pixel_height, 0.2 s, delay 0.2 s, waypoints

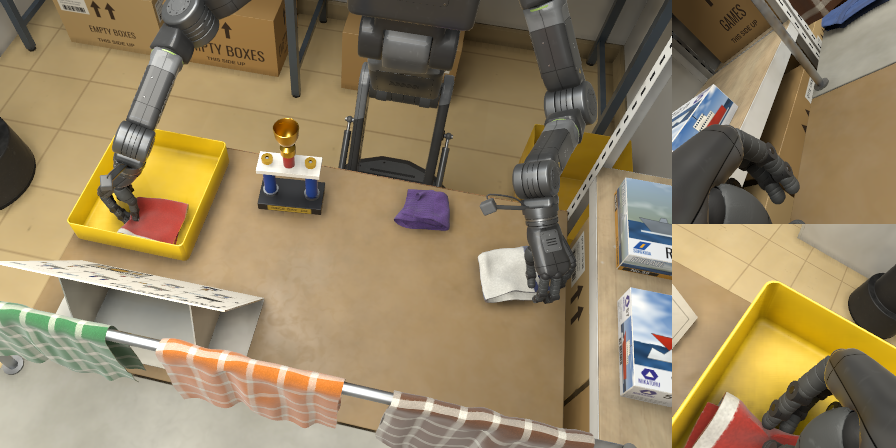R -462 1148 752, 22 94 -27, -94 28 21, 8, tips 15 32 125, 25 53 126, 7 57 125, -10 40 66, -22 39 59. L 406 1060 526, 6 97 -23, -23 24 94, 20, tips 15 -29 124, 23 -65 125, 6 -64 125, -10 -41 65, -21 -39 60. Base. Camera 1173, 1 84 54, 100 -1 0

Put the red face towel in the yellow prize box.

R129215029500500500492t504535485i495483492m499484492r500500495l501500497 L535288114500501500501t500500500i500500500m500500500r500500500l501500499 B500500500
